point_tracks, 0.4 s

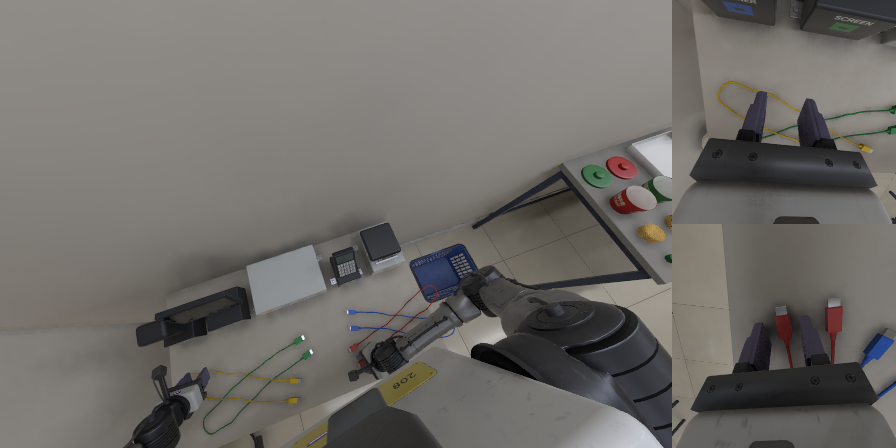R 105 482 786, -33 54 77, -56 -77 30, 38. L -419 464 673, -11 -5 99, 96 -26 10, 40. Camera 925, 0 -36 -93
0: (381.8, 357.7, 0.693)
1: (370.0, 368.4, 0.777)
2: (360.0, 352.5, 0.794)
10: (171.1, 412.8, 0.554)
11: (205.8, 374.1, 0.676)
12: (185.3, 380.7, 0.670)

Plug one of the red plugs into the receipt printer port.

0: (381.7, 357.6, 0.695)
1: (366.6, 363.0, 0.784)
2: (363.1, 357.5, 0.790)
10: (171.0, 413.0, 0.554)
11: (205.6, 374.2, 0.676)
12: (185.1, 380.8, 0.670)
